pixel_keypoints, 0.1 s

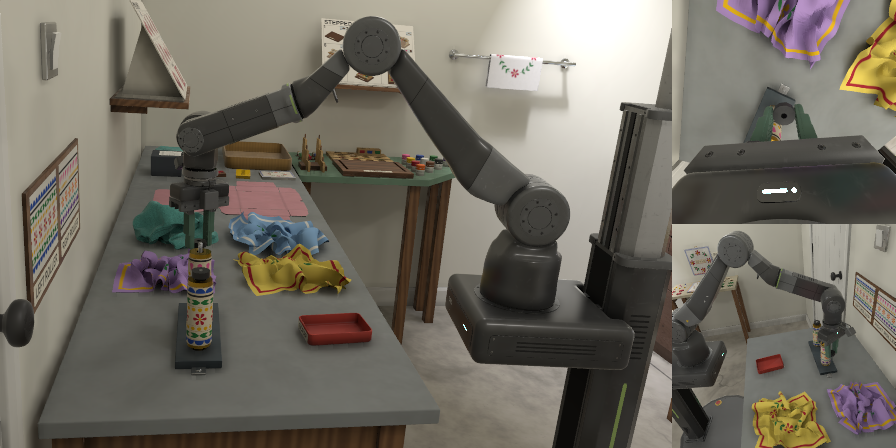R -280 34 1388, -8 96 28, 74 -13 66, 30. Base. Camera 592, 8 -96 -28

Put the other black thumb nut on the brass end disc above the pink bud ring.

R364411476355502478371497475 B500500500
